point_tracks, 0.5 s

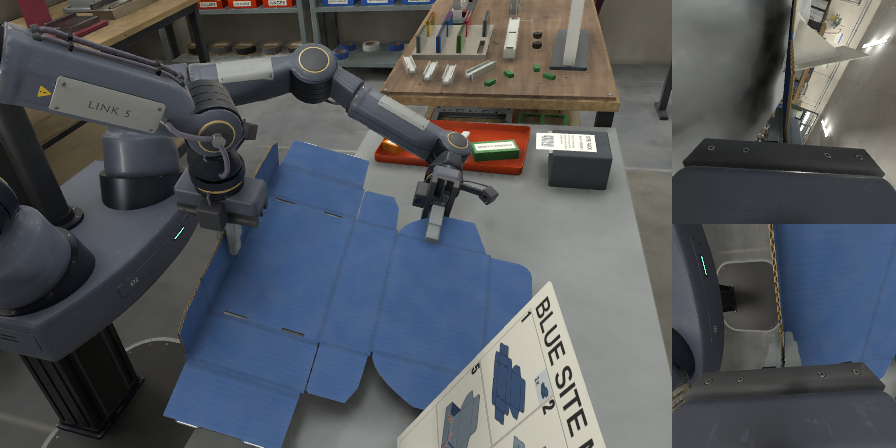R -154 29 786, -3 68 73, 97 19 -13, 3. L 158 23 893, -27 71 -66, 8 -66 -74, 2. Base. Camera 618, -9 -82 -57
0: (218.8, 182.6, 0.698)
1: (222.0, 241.5, 0.788)
2: (236.7, 244.5, 0.785)
10: (440.7, 188.9, 0.972)
11: (432.1, 232.6, 0.885)
12: (429.3, 241.4, 0.902)
base: (0.000, 0.000, 0.000)

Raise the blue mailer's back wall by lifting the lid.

0: (222.2, 181.2, 0.704)
1: (226.2, 239.8, 0.794)
2: (239.4, 242.3, 0.791)
10: (443.1, 178.0, 0.955)
11: (432.4, 222.1, 0.870)
12: (432.9, 230.7, 0.884)
